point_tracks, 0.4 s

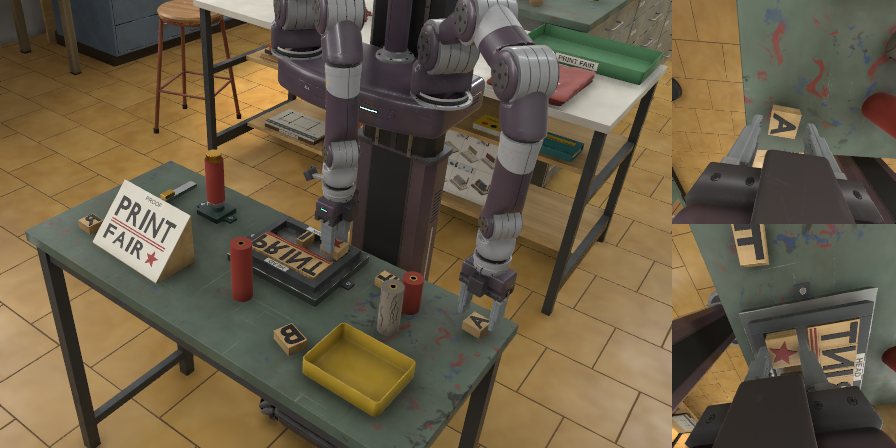R -3 38 1495, -6 82 57, -59 43 -68, 41. L 286 181 1358, -5 83 56, -74 -41 54, 60. Base. Camera 937, 5 -83 -56
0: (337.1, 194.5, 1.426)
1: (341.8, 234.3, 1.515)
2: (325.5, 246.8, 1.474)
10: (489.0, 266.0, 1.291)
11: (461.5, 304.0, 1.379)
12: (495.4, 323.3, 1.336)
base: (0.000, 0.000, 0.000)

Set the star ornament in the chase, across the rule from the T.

0: (336.0, 200.6, 1.436)
1: (339.8, 241.1, 1.521)
2: (326.2, 251.6, 1.486)
10: (487.5, 270.1, 1.298)
11: (460.4, 307.8, 1.386)
12: (494.1, 327.1, 1.343)
